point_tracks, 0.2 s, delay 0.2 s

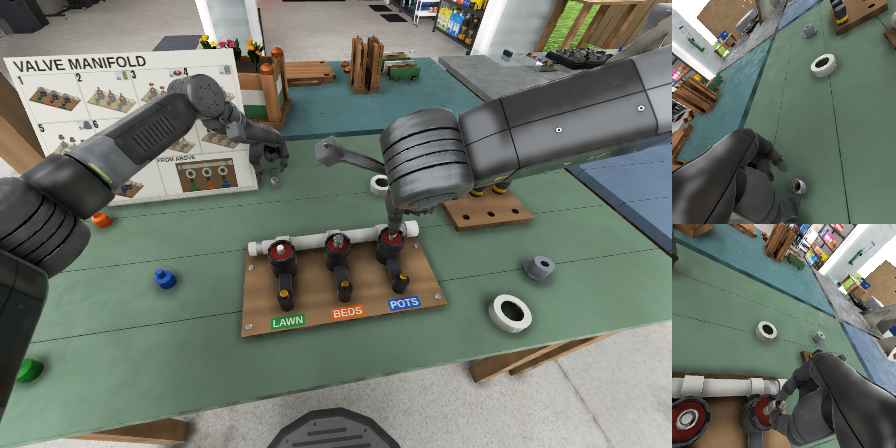R 103 -2 449, -1 66 75, 39 -69 61, 4, tips 16 33 124, 16 60 125, 6 45 63, -10 43 56, -22 41 51. L -153 -128 638, -1 66 75, -78 46 -42, 17, tips 15 -24 124, 15 -70 125, 6 -43 74, -10 -41 66, -22 -39 59. Base. Head -6 41. Camera 440, 1 -66 -75
0: (411.3, 163.3, 0.359)
1: (393.5, 226.8, 0.442)
2: (397.0, 217.0, 0.457)
3: (0.016, 0.033, 0.124)
4: (0.016, 0.060, 0.125)
5: (0.006, 0.045, 0.063)
6: (-0.010, 0.043, 0.056)
7: (-0.022, 0.041, 0.051)
10: (262.3, 123.3, 0.548)
11: (265.0, 173.0, 0.630)
12: (278.6, 167.2, 0.646)
13: (0.015, -0.024, 0.124)
14: (0.015, -0.070, 0.125)
15: (0.006, -0.043, 0.074)
16: (-0.010, -0.041, 0.066)
17: (-0.022, -0.039, 0.059)
base: (0.000, 0.000, 0.000)
head: (-0.100, 0.720)

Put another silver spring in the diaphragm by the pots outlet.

0: (410.7, 169.7, 0.367)
1: (393.6, 229.9, 0.451)
2: (396.4, 221.9, 0.463)
3: (0.017, 0.043, 0.121)
4: (0.018, 0.050, 0.122)
10: (263.7, 130.7, 0.560)
11: (266.1, 178.6, 0.642)
12: (279.6, 172.8, 0.658)
14: (0.015, -0.069, 0.125)
17: (-0.021, -0.039, 0.058)
